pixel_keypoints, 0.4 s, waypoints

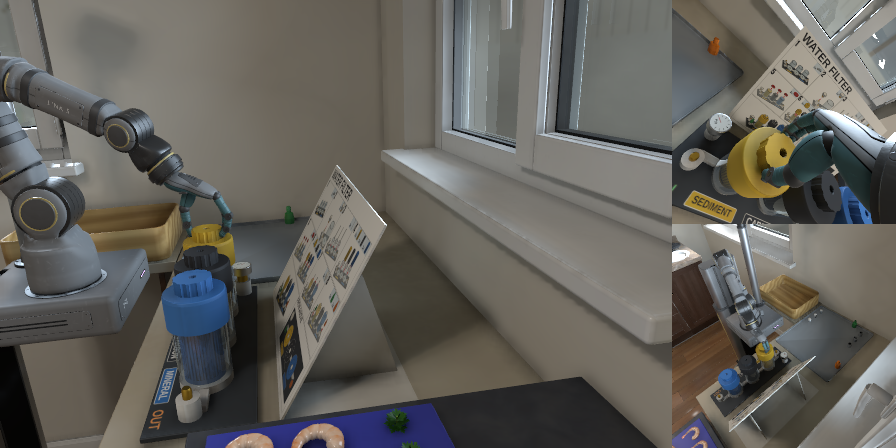R -237 11 920, 5 95 30, 100 -4 -3, 46, tips 12 11 105, 18 69 105, 3 69 105. Base. Camera 449, -5 -95 -29

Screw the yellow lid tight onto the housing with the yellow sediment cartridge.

R362411500366503520376513478t503527494i499482497m500489498 B500500500
